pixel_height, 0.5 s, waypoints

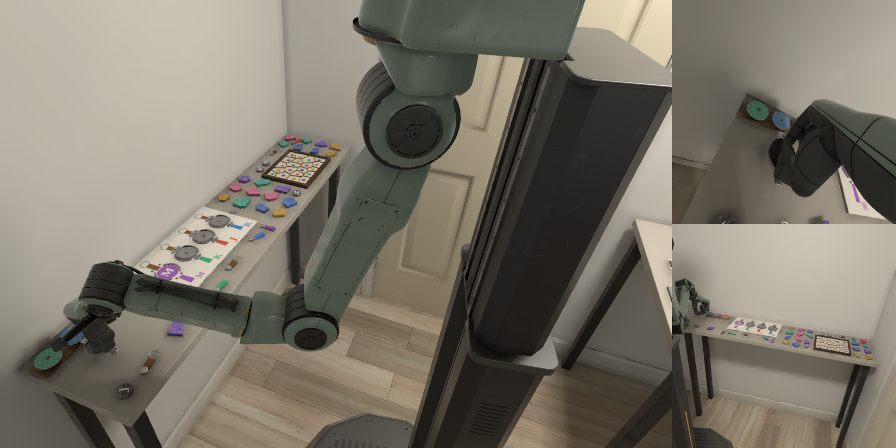R -469 742 548, 0 100 2, -81 -1 59, 0, tips 22 46 129, 25 64 131, 8 53 76, -14 50 68. Base. Camera 787, 2 60 80, 100 -3 0

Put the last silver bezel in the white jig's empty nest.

R134300043503500498501t501506497i501495497m500500500r500502499 B500500500
